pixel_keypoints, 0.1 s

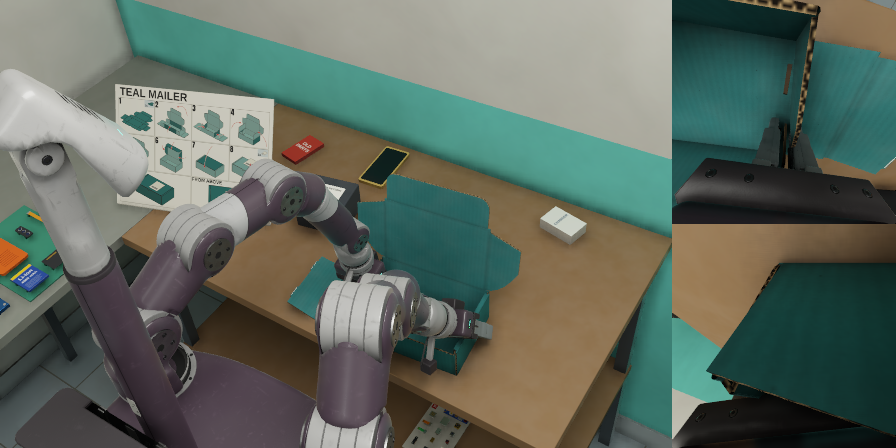R 280 213 1599, 65 24 72, -75 3 66, 36. L 70 152 1717, 21 59 78, -84 -30 45, 17. Base. Camera 1311, -11 -72 -69

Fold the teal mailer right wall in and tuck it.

R606652505650665505629663503 L521560502525603501537611503 B500500500
